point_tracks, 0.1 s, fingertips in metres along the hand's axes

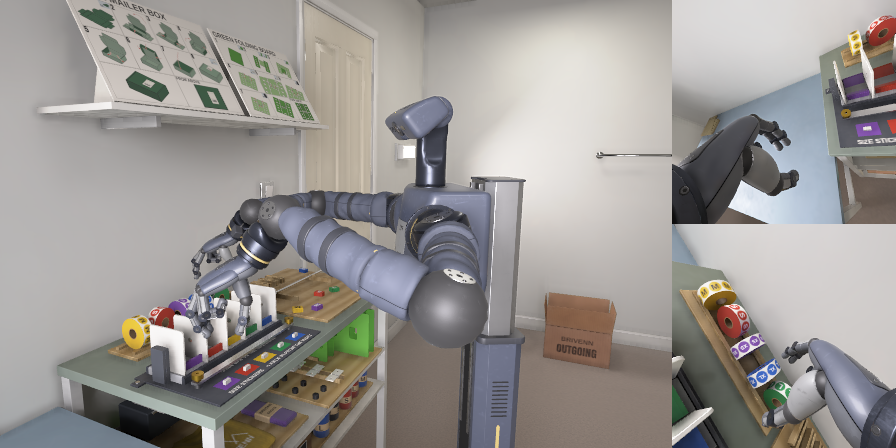R -348 148 1292, -7 95 30, -100 -8 2, 87, tips 15 -4 124, 24 98 125, 6 98 125, -10 40 66, -21 39 59. L -194 179 773, 0 99 15, 100 0 2, 38, tips 15 -20 124, 24 -73 125, 6 -73 125, -10 -40 66, -22 -39 59. Base. Camera 492, 0 -99 -16
0: (213.5, 235.0, 1.256)
1: (232.6, 275.7, 1.291)
2: (195.7, 272.7, 1.294)
3 thumb: (0.015, -0.004, 0.124)
4 index: (0.024, 0.098, 0.125)
5 middle: (0.006, 0.098, 0.125)
6 ring: (-0.010, 0.040, 0.066)
7 little: (-0.021, 0.039, 0.059)
10: (219.8, 259.0, 0.755)
11: (239.3, 326.8, 0.774)
12: (205.4, 327.0, 0.772)
13 thumb: (0.015, -0.020, 0.124)
14 index: (0.024, -0.073, 0.125)
15 middle: (0.006, -0.073, 0.125)
16 ring: (-0.010, -0.040, 0.066)
17 little: (-0.022, -0.039, 0.059)
base: (0.000, 0.000, 0.000)

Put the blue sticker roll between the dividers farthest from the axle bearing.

0: (203.0, 238.3, 1.258)
1: (222.1, 279.8, 1.284)
2: (189.4, 274.1, 1.311)
10: (219.7, 259.1, 0.754)
11: (239.4, 326.9, 0.774)
12: (205.3, 327.2, 0.772)
13 thumb: (0.015, -0.019, 0.124)
14 index: (0.024, -0.073, 0.126)
17 little: (-0.021, -0.039, 0.058)
base: (0.000, 0.000, -0.001)
